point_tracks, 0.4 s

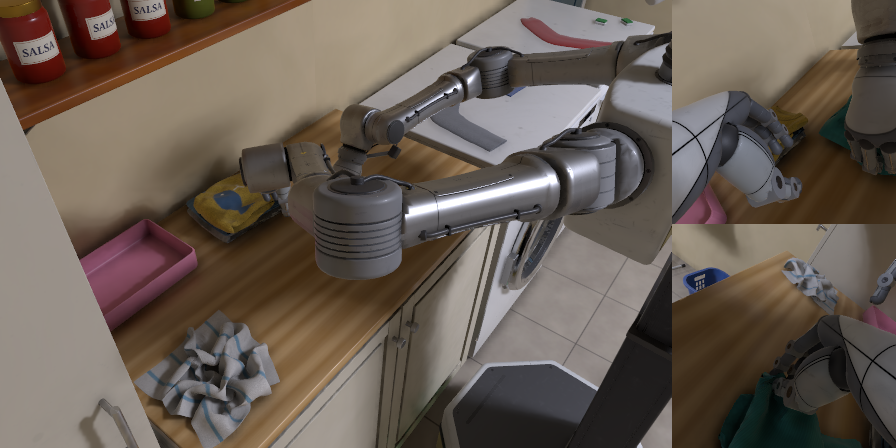R 22 5 1294, 7 77 63, -57 55 -61, 0, tips 19 50 131, 28 61 136, 6 58 134, -11 55 132. L -109 -47 1181, 17 62 77, 36 69 -63, 38, tips 14 -23 134, 25 -78 135, 7 -78 136, -12 -79 131. Base. Camera 915, 0 -75 -67
0: (341.3, 181.8, 1.218)
1: (347.0, 222.6, 1.300)
2: (342.0, 227.5, 1.288)
3: (0.019, 0.050, 0.131)
4: (0.028, 0.061, 0.136)
5: (0.006, 0.058, 0.134)
6: (-0.011, 0.055, 0.132)
10: (267.1, 159.4, 1.089)
11: (286.4, 209.8, 1.163)
12: (278.0, 191.2, 1.200)
13: (0.014, -0.023, 0.134)
14: (0.025, -0.078, 0.135)
15: (0.007, -0.078, 0.136)
16: (-0.012, -0.079, 0.131)
base: (0.000, 0.000, 0.000)

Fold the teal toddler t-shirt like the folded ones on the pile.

0: (341.6, 172.6, 1.209)
1: (348.4, 215.1, 1.289)
2: (343.2, 219.8, 1.277)
3: (0.022, 0.078, 0.115)
4: (0.021, 0.038, 0.125)
5: (0.006, 0.050, 0.130)
10: (267.1, 159.5, 1.089)
11: (286.4, 209.9, 1.163)
12: (277.9, 191.2, 1.200)
13: (0.014, -0.024, 0.134)
15: (0.006, -0.078, 0.136)
16: (-0.011, -0.078, 0.131)
